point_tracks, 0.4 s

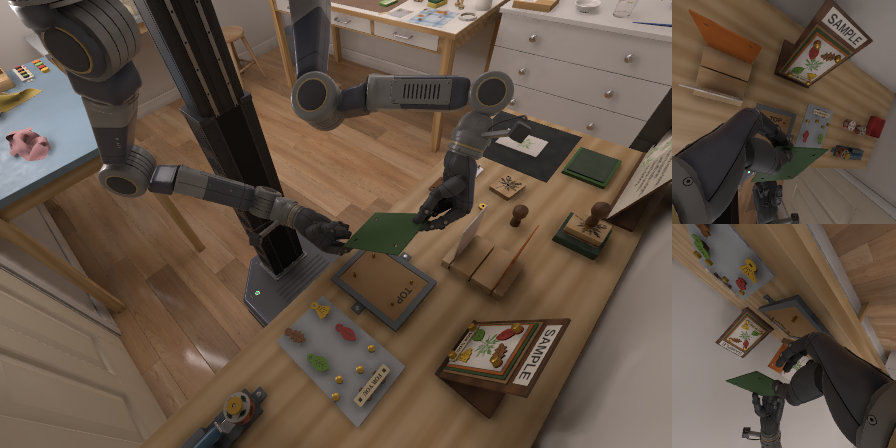R 21 28 711, 68 -5 -73, 54 70 46, 19, tips 15 30 124, 24 64 125, 6 64 125, -10 40 66, -21 39 59. L 155 -4 597, -80 60 5, -55 -70 -45, 0, tips 14 -41 123, 21 -52 125, 6 -52 125, -10 -43 56, -22 -41 51. Base. Camera 1484, -11 -62 -77
0: (309.9, 236.9, 0.799)
1: (339.9, 229.6, 0.702)
2: (349.6, 242.2, 0.720)
3: (0.015, 0.030, 0.124)
4: (0.024, 0.064, 0.125)
5: (0.006, 0.064, 0.125)
6: (-0.010, 0.040, 0.066)
7: (-0.021, 0.039, 0.059)
10: (475.7, 180.5, 0.591)
11: (418.5, 216.7, 0.593)
12: (423.3, 224.6, 0.602)
13: (0.014, -0.041, 0.123)
14: (0.021, -0.052, 0.125)
15: (0.006, -0.052, 0.125)
16: (-0.010, -0.043, 0.056)
17: (-0.022, -0.041, 0.051)
base: (0.000, 0.000, 0.000)

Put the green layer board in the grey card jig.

0: (322.8, 224.8, 0.802)
1: (350.6, 221.1, 0.698)
2: (358.9, 234.4, 0.714)
3: (0.015, 0.031, 0.124)
4: (0.024, 0.063, 0.125)
5: (0.006, 0.063, 0.125)
6: (-0.010, 0.040, 0.065)
7: (-0.021, 0.039, 0.060)
10: (475.7, 180.5, 0.592)
11: (418.5, 216.7, 0.593)
12: (423.3, 224.5, 0.602)
13: (0.016, -0.063, 0.114)
14: (0.020, -0.039, 0.120)
15: (0.005, -0.043, 0.120)
16: (-0.011, -0.042, 0.056)
17: (-0.021, -0.041, 0.051)
